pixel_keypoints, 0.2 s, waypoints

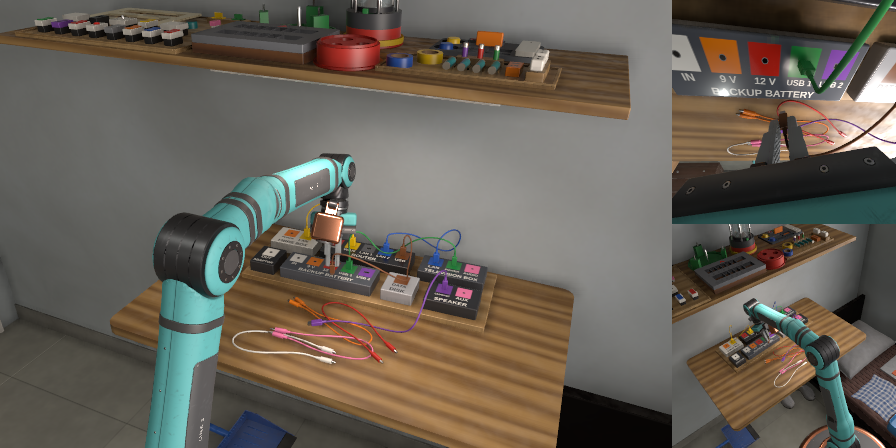R -9 92 1423, -3 99 13, 100 4 -4, 12. Base. Camera 864, 1 -88 -48

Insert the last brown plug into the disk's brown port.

R491476488492548491501545497 B500500500
